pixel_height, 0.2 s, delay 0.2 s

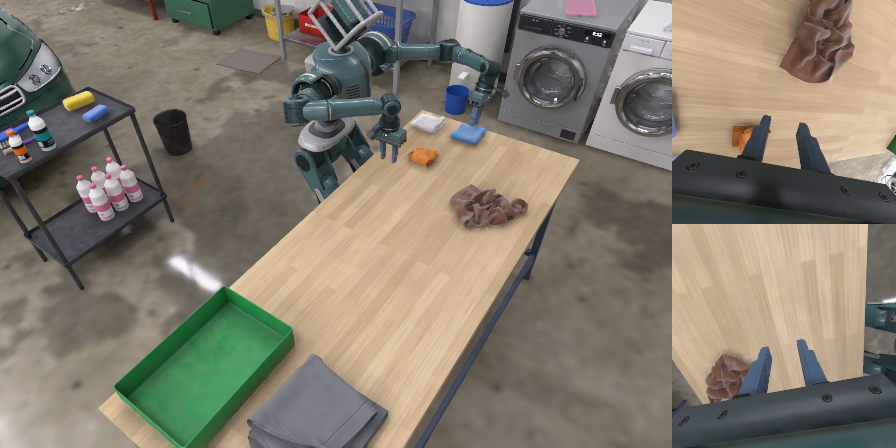R 139 1052 1418, 1 100 0, -81 1 58, 34. L 500 1102 1698, -22 93 -31, -54 -38 -75, 34. Base. Camera 1350, -3 69 72, 100 4 0

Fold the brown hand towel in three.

R388156299500500500500 L473121249500500500500 B511469500
